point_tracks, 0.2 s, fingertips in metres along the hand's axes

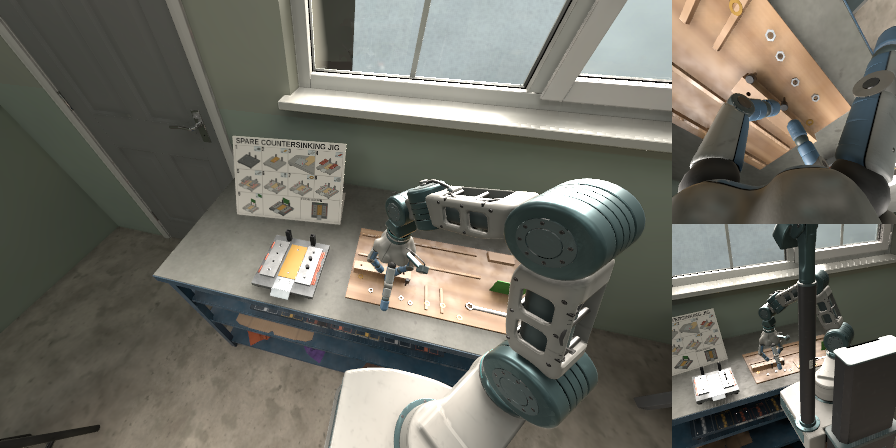R 156 137 747, 0 67 74, -97 -18 16, 21, tips 0 -20 158, 124 0 138, 0 20 157, -124 0 138. Base. Camera 728, 0 -67 -74
0: (394.2, 244.5, 0.658)
1: (394.0, 270.2, 0.744)
2: (380.2, 267.4, 0.750)
3 thumb: (0.000, -0.020, 0.158)
4 index: (0.124, 0.000, 0.138)
5 middle: (0.000, 0.020, 0.157)
6 ring: (-0.124, 0.000, 0.138)
base: (0.000, 0.000, 0.000)

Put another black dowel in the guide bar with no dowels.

0: (392.7, 248.9, 0.672)
1: (392.8, 273.6, 0.758)
2: (379.1, 270.8, 0.764)
3 thumb: (0.000, -0.020, 0.157)
4 index: (0.125, 0.000, 0.138)
